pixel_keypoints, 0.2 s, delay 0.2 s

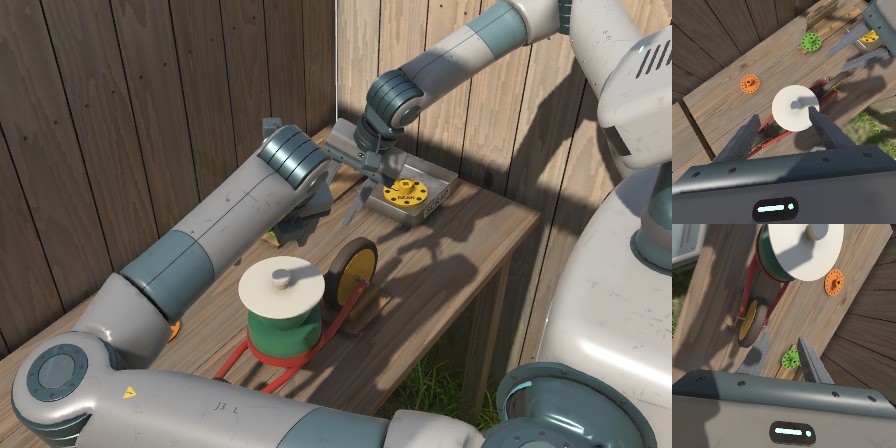R -5 -27 1333, -37 63 68, -88 -47 -4, 50. L -99 32 1107, -19 39 90, 91 -26 31, 90. Base. Camera 1087, 0 -76 -65

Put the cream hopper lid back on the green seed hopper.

R523406500 L441479498466515498395546498 B500500500
